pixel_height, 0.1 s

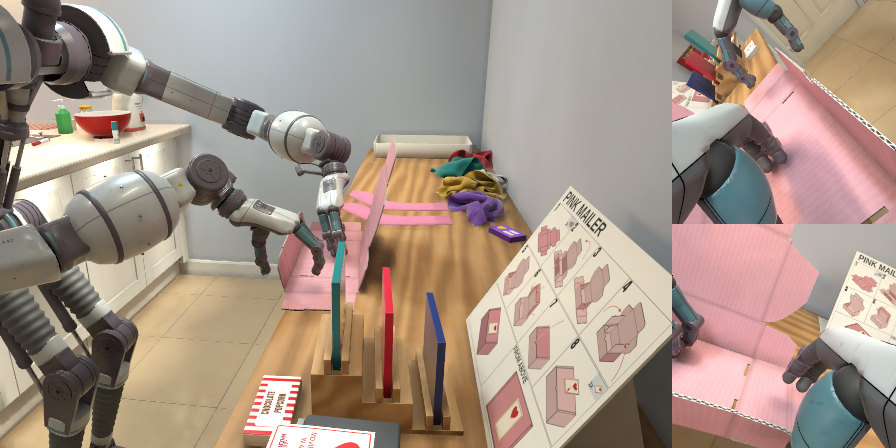R -100 423 994, 21 97 14, 96 -17 -24, 98, tips 22 -1 153, 30 117 154, 6 117 154. L 3 453 1211, 24 97 -5, 12 2 99, 83, tips 21 -6 153, 30 -109 154, 6 -110 155. Base. Camera 476, 0 32 95, 100 1 0

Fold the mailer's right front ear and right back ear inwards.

R298266052501504501499i500500500m500500500 L338246010499500501485t506491501i501506501m500500500 B500500500
